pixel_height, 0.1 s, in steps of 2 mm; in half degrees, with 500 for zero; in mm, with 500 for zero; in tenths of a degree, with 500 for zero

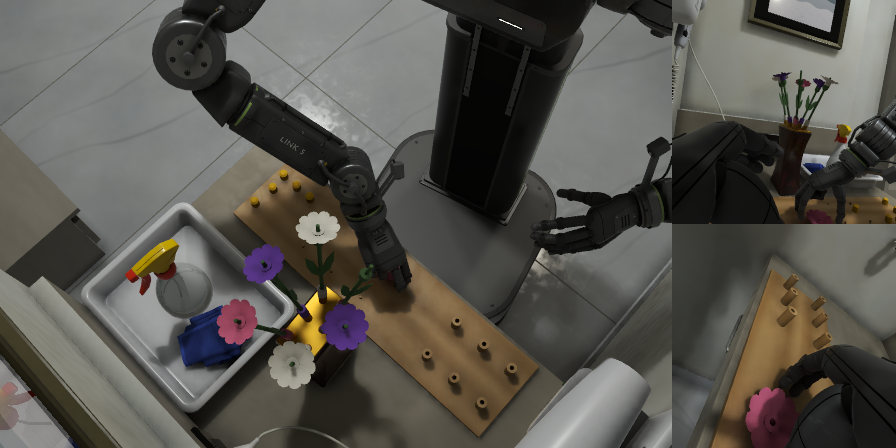R 18 1132 394, 0 100 0, 47 0 -88, 66, tips 13 0 105, 19 78 105, 5 79 105, -8 34 55, -18 33 50. L 255 987 419, -82 47 33, 53 40 75, 81, tips 13 11 103, 17 -89 104, 3 -90 106, -11 -90 102, -24 -88 86. Base. Camera 1912, -6 92 38, 100 6 0

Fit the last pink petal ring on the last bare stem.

R389263390500500500497t500504501i500498500m499498500r500500499l500500500 L550210463t500501500i500500500m500500500l500500500 B500500500
